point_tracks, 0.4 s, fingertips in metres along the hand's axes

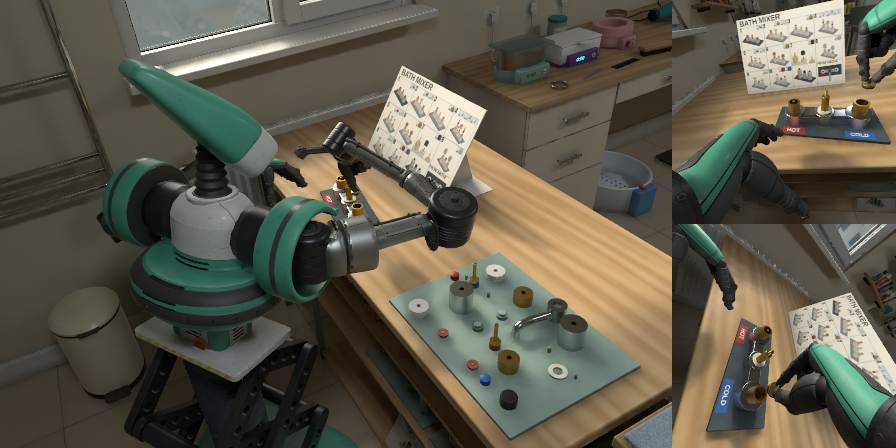R 49 -102 1491, 24 78 58, 9 -62 78, 0, tips 17 37 124, 17 53 126, 7 45 63, -10 43 56, -22 42 51. L -136 -88 1615, 44 86 26, -69 51 -51, 96, tips 15 12 123, 21 -106 124, 4 -106 125, -13 -107 122, -28 -104 102. Base. Camera 927, -10 -81 -58
0: (343.1, 144.8, 1.421)
1: (353.2, 186.2, 1.483)
2: (353.8, 181.9, 1.499)
3 thumb: (0.017, 0.037, 0.124)
4 index: (0.017, 0.053, 0.126)
5 middle: (0.007, 0.045, 0.063)
6 ring: (-0.010, 0.043, 0.056)
7 little: (-0.022, 0.042, 0.051)
10: (267.2, 154.6, 1.584)
11: (272.1, 202.2, 1.586)
12: (301.9, 182.4, 1.645)
13 thumb: (0.015, 0.012, 0.123)
14 index: (0.021, -0.106, 0.124)
15 middle: (0.004, -0.106, 0.125)
16 ring: (-0.013, -0.107, 0.122)
17 little: (-0.028, -0.104, 0.102)
base: (0.000, 0.000, 0.000)

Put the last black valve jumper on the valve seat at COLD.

0: (343.2, 149.2, 1.428)
1: (353.2, 190.0, 1.491)
2: (353.7, 185.7, 1.507)
3 thumb: (0.018, 0.045, 0.122)
4 index: (0.017, 0.045, 0.123)
5 middle: (0.007, 0.044, 0.063)
6 ring: (-0.010, 0.044, 0.055)
10: (267.2, 154.6, 1.583)
11: (272.1, 202.2, 1.585)
12: (301.9, 182.3, 1.644)
